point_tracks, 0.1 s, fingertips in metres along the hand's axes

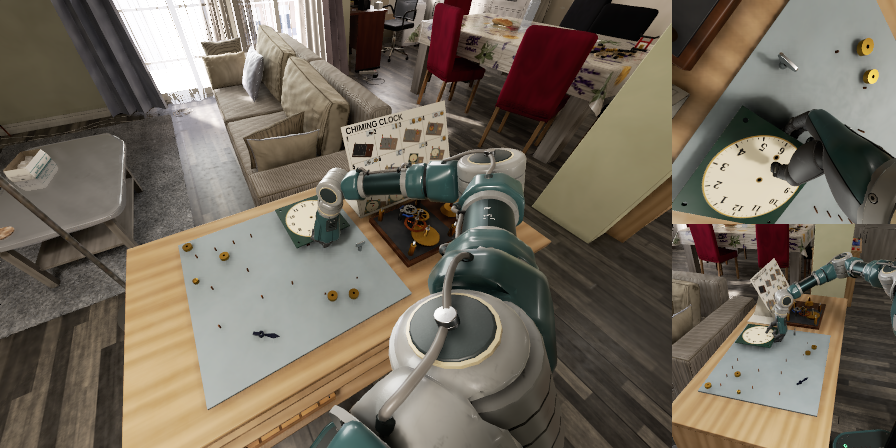R -48 15 811, -43 3 90, 24 97 8, 32, tips 15 24 125, 24 70 126, 6 71 125, -10 40 66, -21 39 59. Base. Head -49 47. Camera 645, 0 -68 -73
0: (336.2, 227.0, 0.703)
1: (317.6, 219.7, 0.809)
2: (321.7, 235.6, 0.813)
3 thumb: (0.015, 0.024, 0.125)
4 index: (0.024, 0.070, 0.126)
5 middle: (0.006, 0.071, 0.125)
6 ring: (-0.010, 0.040, 0.066)
7 little: (-0.021, 0.039, 0.059)
base: (0.000, 0.000, 0.000)
head: (-0.849, 0.822)

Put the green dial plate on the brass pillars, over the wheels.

0: (336.0, 230.8, 0.700)
1: (317.4, 219.1, 0.803)
2: (321.6, 235.1, 0.813)
4 index: (0.024, 0.070, 0.125)
5 middle: (0.006, 0.073, 0.126)
6 ring: (-0.010, 0.040, 0.065)
head: (-0.847, 0.822)
